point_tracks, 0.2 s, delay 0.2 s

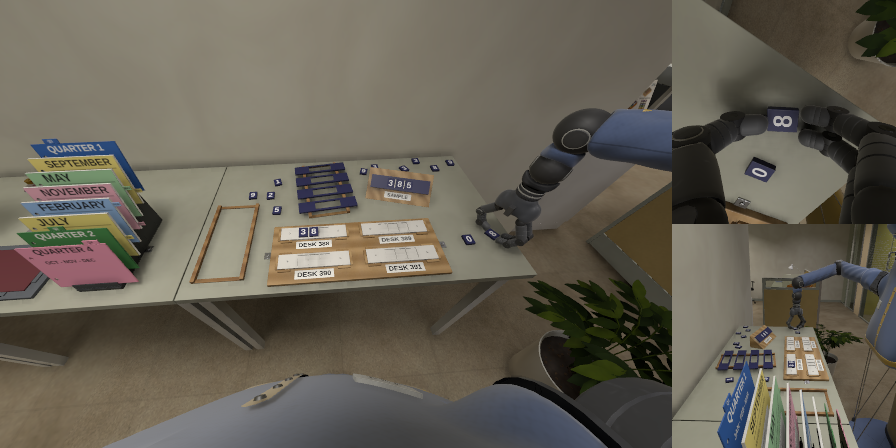R 525 34 749, 0 65 76, 54 64 -55, 35, tips 0 -29 159, 15 27 160, -15 28 160. Base. Head 1 50. Camera 606, -1 -65 -76
0: (513.6, 208.1, 0.658)
1: (484.5, 227.7, 0.764)
2: (499.5, 238.7, 0.734)
3: (0.000, -0.029, 0.159)
4: (0.015, 0.027, 0.160)
5: (-0.015, 0.028, 0.160)
base: (0.000, 0.000, 0.000)
head: (0.011, 0.866)

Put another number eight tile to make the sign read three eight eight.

0: (513.7, 208.1, 0.657)
1: (485.9, 228.6, 0.761)
2: (498.2, 237.6, 0.737)
3: (0.000, -0.027, 0.159)
4: (0.015, 0.022, 0.160)
5: (-0.015, 0.022, 0.160)
